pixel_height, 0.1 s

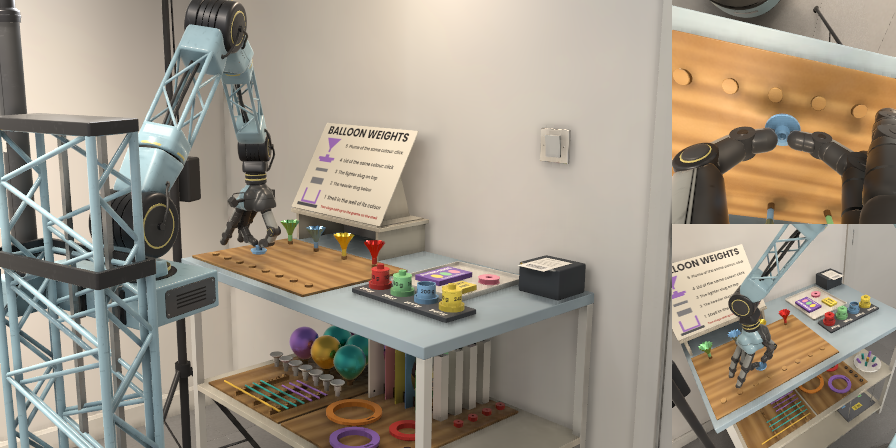R -223 522 2252, 0 100 1, -74 0 67, 10, tips 0 -19 158, 30 112 167, 0 14 160, -30 107 170. Camera 584, 0 20 98, 100 1 0

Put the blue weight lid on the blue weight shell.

R269243073499494501490t500508496i500499501m500488494r500492504
